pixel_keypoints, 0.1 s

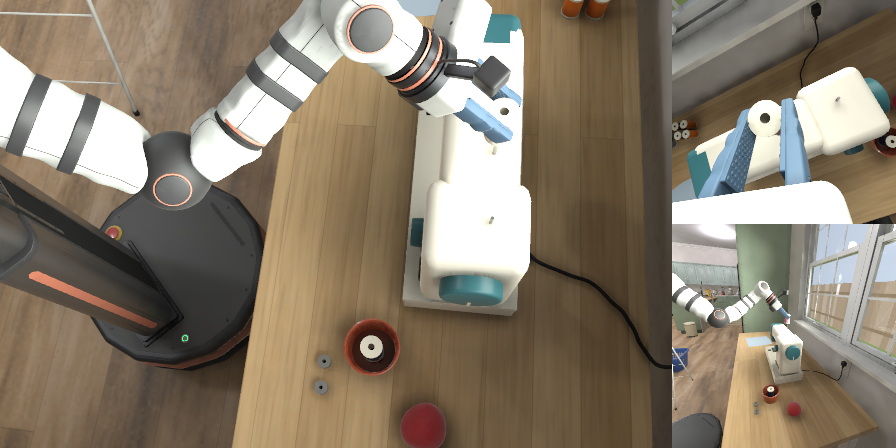R 179 -105 684, 75 41 52, -30 91 -28, 31. Camera 1000, -12 -32 -94

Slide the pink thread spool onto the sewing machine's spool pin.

R589277512664350504660374517
